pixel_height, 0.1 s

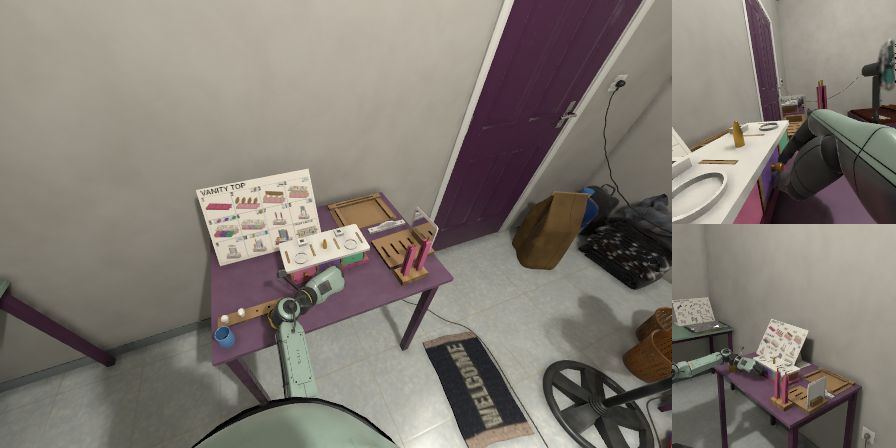R -19 753 556, 7 62 78, 92 -34 19, 5, tips 20 39 148, 21 71 150, 8 54 76, -14 51 67. Base. Head -23 43. Camera 805, 0 69 73, 100 0 0

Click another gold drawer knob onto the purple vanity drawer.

R330268053500500500501t500499500i500501500m500499501r500499501 E500500
